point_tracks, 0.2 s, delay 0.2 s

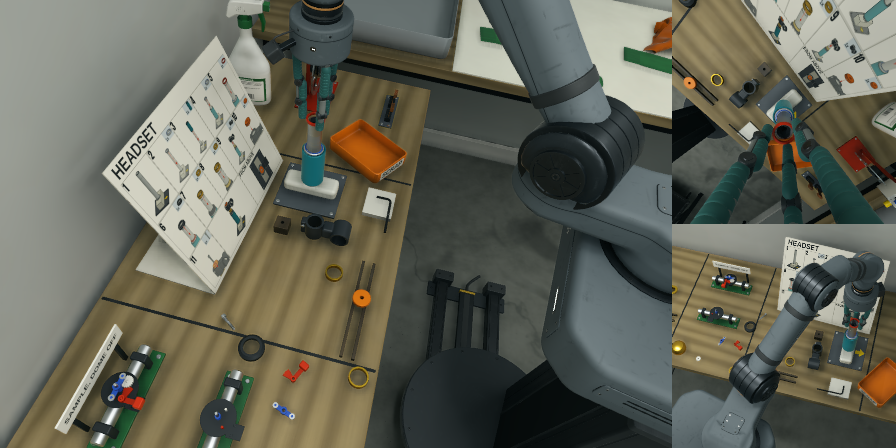R -38 -207 852, -8 58 81, -97 -23 6, 35. Base. Camera 792, 8 -58 -81
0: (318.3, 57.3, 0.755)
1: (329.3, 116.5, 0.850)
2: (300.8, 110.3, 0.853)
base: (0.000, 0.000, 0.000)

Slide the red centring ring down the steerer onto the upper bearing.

0: (317.5, 69.3, 0.773)
1: (326.8, 125.6, 0.868)
2: (301.7, 120.1, 0.871)
